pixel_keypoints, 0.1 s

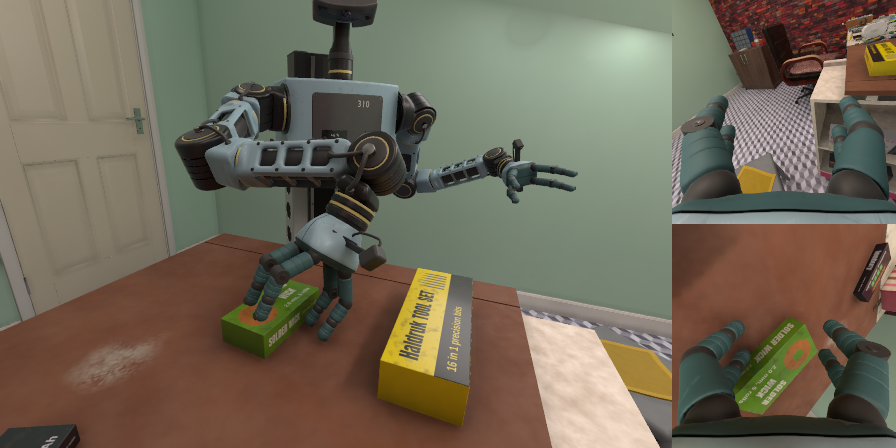R -57 113 409, -50 86 -4, -69 -43 -58, 82, tips 19 -49 131, 19 49 131, -19 49 131, -19 -49 131. L 497 -90 778, 5 44 -90, -98 21 5, 112, tips 19 66 131, 19 -66 131, -19 -66 131, -19 66 131. Camera 282, 2 -95 -31

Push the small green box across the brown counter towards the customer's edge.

R474502551458635537402611521t500500499i500499500m500499500r500500500 L677421500676452500731434500
